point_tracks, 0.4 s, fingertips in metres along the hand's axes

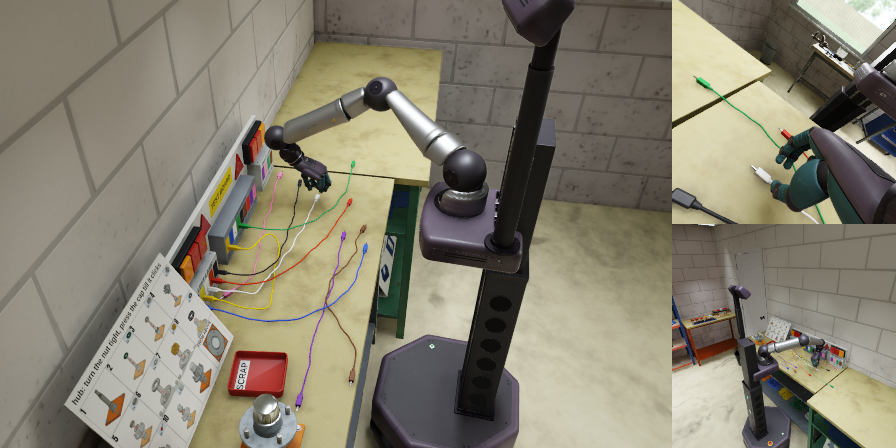R -67 -122 2008, 1 72 70, 100 6 -7, 23, tips 15 28 124, 24 65 125, 6 66 125, -10 41 66, -22 39 60. Base. Camera 2070, 0 -78 -62
0: (313.6, 157.9, 1.925)
1: (308.5, 186.1, 2.010)
2: (321.2, 186.8, 2.007)
3 thumb: (0.015, 0.028, 0.124)
4 index: (0.024, 0.065, 0.125)
5 middle: (0.006, 0.066, 0.125)
6 ring: (-0.010, 0.041, 0.066)
7 little: (-0.022, 0.039, 0.060)
base: (0.000, 0.000, 0.000)

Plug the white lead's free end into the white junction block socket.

0: (313.6, 159.5, 1.933)
1: (308.8, 187.3, 2.019)
2: (321.5, 188.4, 2.014)
4 index: (0.024, 0.066, 0.125)
5 middle: (0.007, 0.066, 0.125)
6 ring: (-0.010, 0.041, 0.065)
7 little: (-0.021, 0.039, 0.059)
